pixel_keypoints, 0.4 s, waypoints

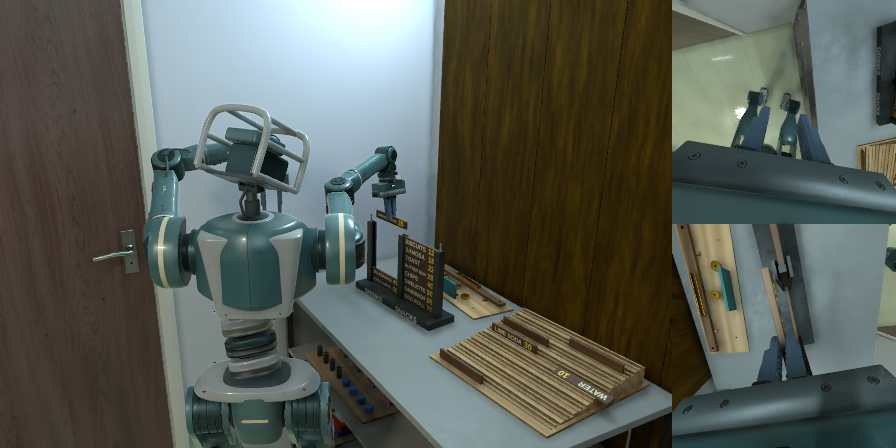R 188 -25 2032, 11 98 18, -84 18 -51, 7. L -198 -44 1855, 1 95 32, 100 -2 1, 36. Base. Camera 918, -1 -95 -32

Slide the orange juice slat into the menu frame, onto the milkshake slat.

R549437493552488496549489498 L434421500 B500500500
